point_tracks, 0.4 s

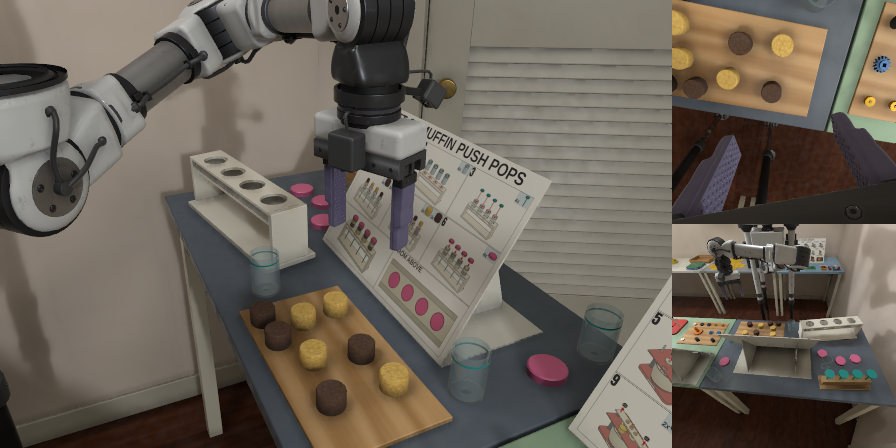R 34 1 616, 1 89 45, 75 29 -59, 75. Base. Camera 550, 0 -89 -45
0: (367.8, 116.8, 0.562)
1: (333.2, 212.1, 0.644)
2: (401.6, 237.5, 0.588)
base: (0.000, 0.000, 0.000)

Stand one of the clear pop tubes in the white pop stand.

0: (330.0, 128.7, 0.642)
1: (296.5, 216.2, 0.713)
2: (366.7, 230.0, 0.679)
